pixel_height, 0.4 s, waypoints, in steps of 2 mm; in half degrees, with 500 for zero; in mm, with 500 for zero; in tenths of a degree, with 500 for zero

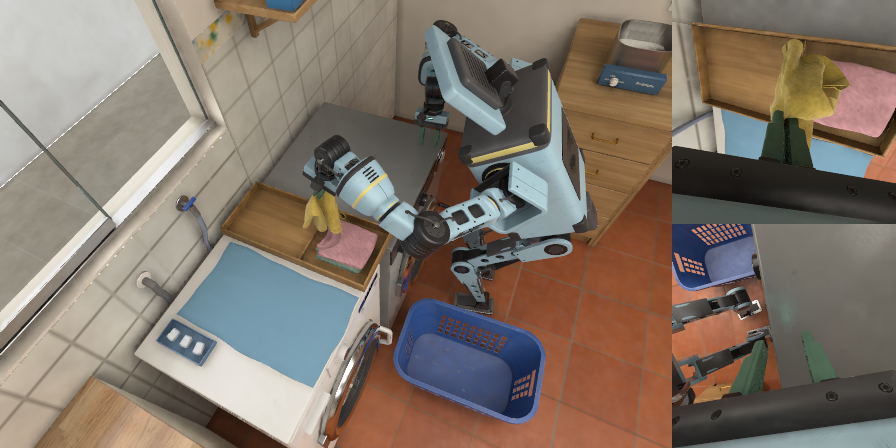R 238 1085 1102, -7 96 -26, -92 4 40, 40. L -142 931 767, -30 94 15, 79 33 -51, 4. Base. Camera 2023, -8 82 57, 100 10 0

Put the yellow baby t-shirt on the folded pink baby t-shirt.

R428142469 L314195546503489500496 B500500500
